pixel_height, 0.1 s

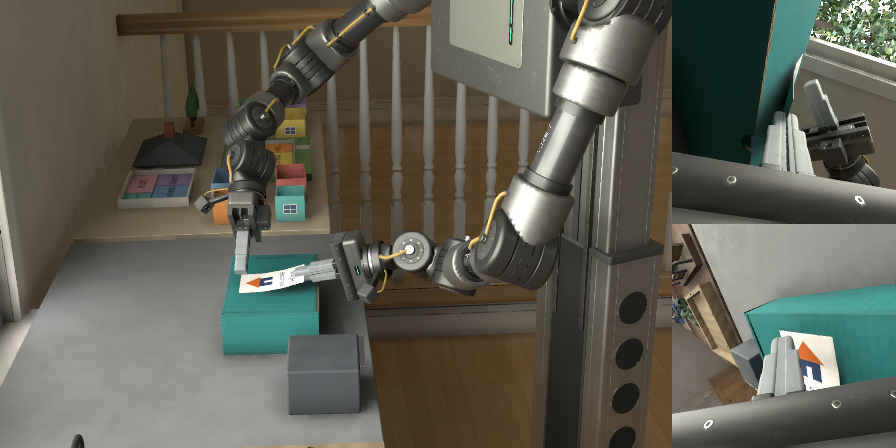R -184 756 1741, -5 67 -74, 4 74 67, 0. L -78 771 1735, -94 25 22, -26 -97 0, 0. Base. Camera 863, -1 36 93, 100 3 0

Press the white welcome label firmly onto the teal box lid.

R241274091500500500500 L302275087500500500499 B500500500
